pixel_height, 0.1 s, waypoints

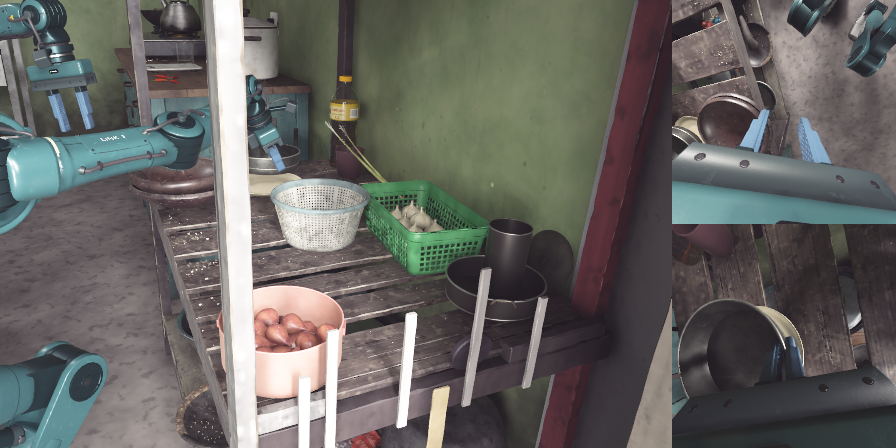R -131 371 1277, 32 89 31, 41 16 -90, 6. L -519 240 1077, 15 99 -1, -99 15 5, 41. Camera 462, 1 38 92, 100 -3 0

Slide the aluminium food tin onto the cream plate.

R278166083501499500494 L076123223500499499500
